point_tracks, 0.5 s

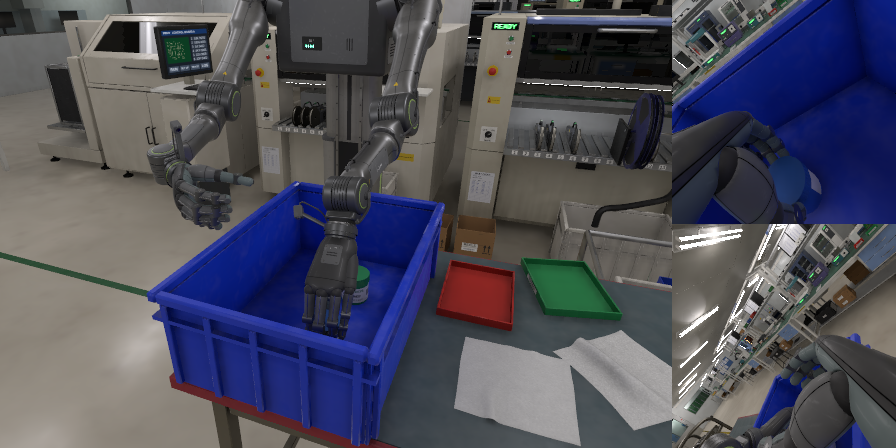R -195 -63 842, 97 16 -18, -24 47 -85, 81, tips 18 6 148, 25 105 149, 5 105 149, -15 106 145, -33 108 129. L -26 185 852, 0 89 45, 25 -44 86, 59, tips 18 -17 148, 25 -94 149, 5 -95 149, -15 -90 145, -33 -103 130. Camera 1402, 0 -89 -45
0: (177.1, 181.5, 0.864)
1: (244.4, 180.2, 0.885)
2: (221.6, 201.4, 0.799)
3: (0.018, 0.006, 0.148)
4: (0.025, 0.105, 0.149)
5: (0.005, 0.105, 0.149)
6: (-0.015, 0.106, 0.145)
7: (-0.033, 0.108, 0.129)
10: (320.6, 265.9, 0.798)
11: (326.9, 306.1, 0.886)
12: (315.4, 331.5, 0.818)
13: (0.018, -0.017, 0.148)
14: (0.025, -0.094, 0.149)
15: (0.005, -0.095, 0.149)
16: (-0.015, -0.090, 0.145)
17: (-0.033, -0.103, 0.130)

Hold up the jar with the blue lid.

0: (177.1, 181.8, 0.864)
1: (244.4, 180.5, 0.885)
2: (221.7, 201.7, 0.799)
3: (0.018, 0.007, 0.148)
10: (319.9, 253.7, 0.787)
11: (325.4, 297.9, 0.868)
12: (315.7, 317.6, 0.815)
13: (0.021, -0.058, 0.137)
14: (0.024, -0.070, 0.145)
15: (0.005, -0.080, 0.146)
16: (-0.015, -0.087, 0.145)
17: (-0.032, -0.103, 0.131)
